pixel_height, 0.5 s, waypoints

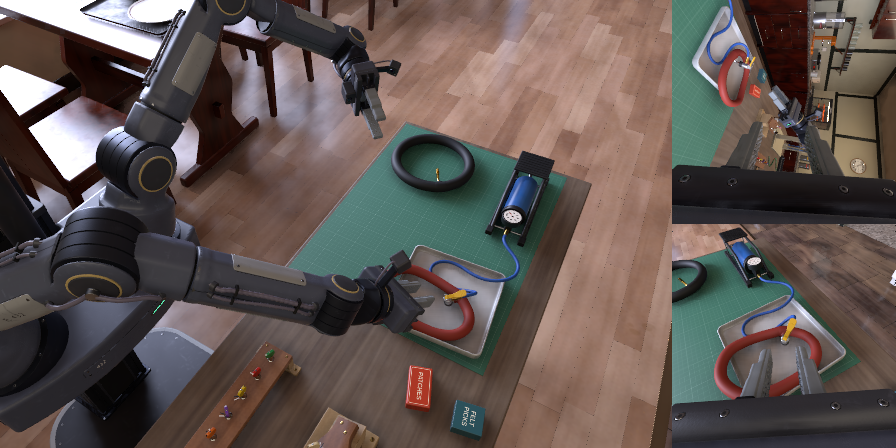R 143 743 504, 67 58 47, 57 0 -82, 26. L 81 623 836, 27 25 -93, 3 -97 -26, 46. Camera 875, -1 74 67, 100 1 0

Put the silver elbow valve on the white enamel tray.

R419293135500500500500 L377123252500500500500
